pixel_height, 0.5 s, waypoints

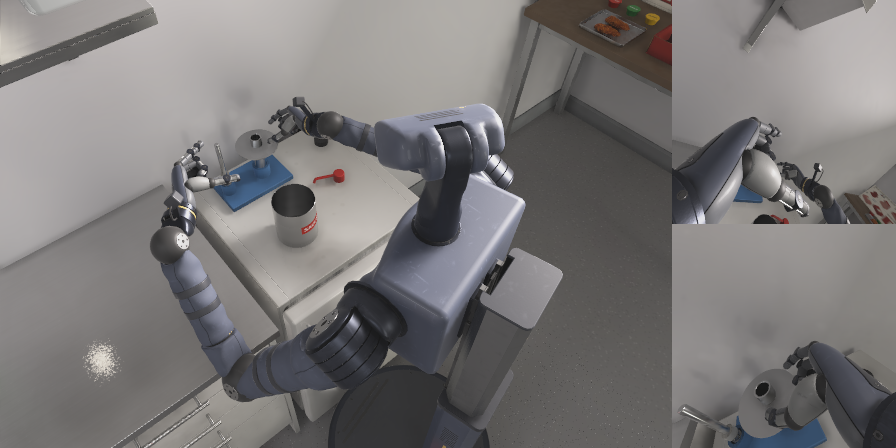R -216 1030 1146, -83 56 -5, -5 1 100, 43, tips 15 7 124, 16 86 125, 6 44 75, -10 40 67, -21 39 60. L -280 799 795, 67 14 73, 70 20 -68, 72, tips 15 12 123, 16 -105 124, 6 -44 74, -10 -40 67, -21 -39 59. Base. Camera 1220, -2 79 61, 100 3 0

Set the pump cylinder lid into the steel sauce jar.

R267131184500500500499t500503500i500497500m500500499r500500500l500500500 L216160421500500500501t500500500i500500500m500500500r500500500l500500500 B500500500
